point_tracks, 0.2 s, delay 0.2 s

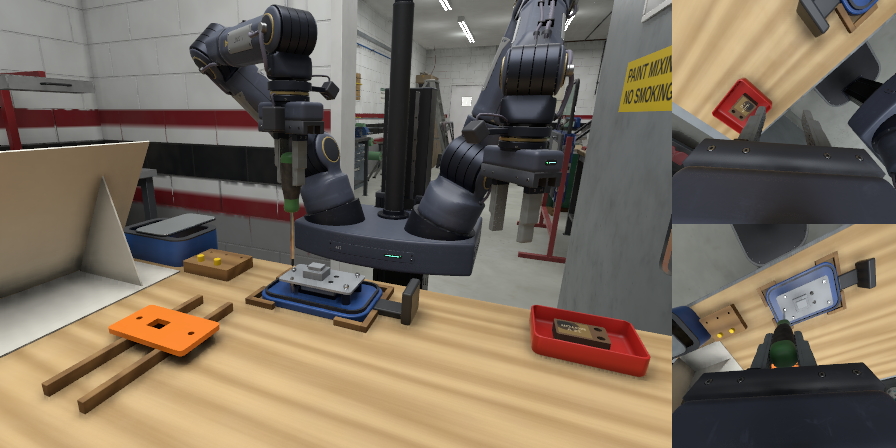R -77 -80 644, -2 96 27, 74 20 -64, 29. L 266 7 579, -1 96 27, -27 -27 92, 52. Base. Camera 1198, 1 -96 -28
0: (288.9, 101.9, 0.612)
1: (280.5, 174.4, 0.660)
2: (299.7, 177.7, 0.629)
10: (520.4, 147.5, 0.546)
11: (493.6, 221.1, 0.613)
12: (526.5, 234.2, 0.546)
base: (0.000, 0.000, 0.000)

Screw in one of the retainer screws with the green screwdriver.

0: (289.7, 107.6, 0.614)
1: (286.6, 180.4, 0.653)
2: (294.8, 181.8, 0.641)
10: (520.4, 147.5, 0.547)
11: (493.6, 221.1, 0.613)
12: (526.5, 234.2, 0.546)
